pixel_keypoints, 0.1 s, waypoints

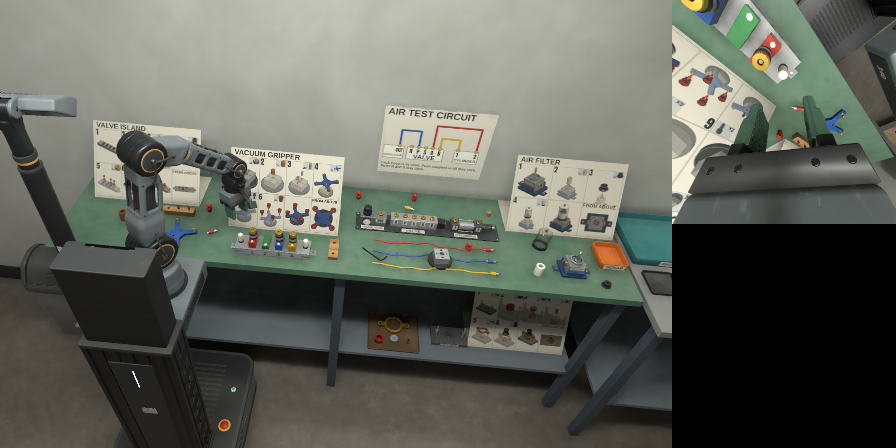R -339 -46 1697, -5 73 68, -61 52 -60, 45. Base. Camera 1323, 5 -73 -68

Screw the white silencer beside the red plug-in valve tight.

R396428484406457494391483476 B500500500
